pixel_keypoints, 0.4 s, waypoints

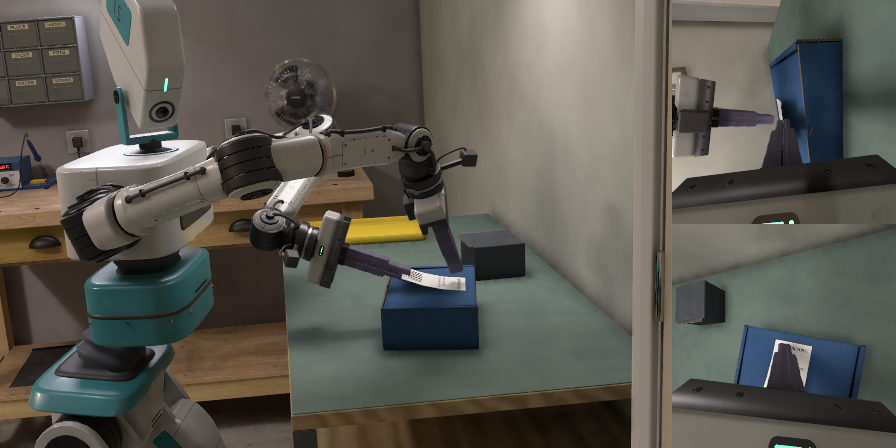R 213 73 1560, 36 80 49, -6 54 -84, 0. L 121 87 1570, 95 30 -6, -27 93 26, 0. Base. Camera 548, -7 -97 -23

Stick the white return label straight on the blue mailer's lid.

R597495502617567504617580501 L502547500563584500567569500 B500500500
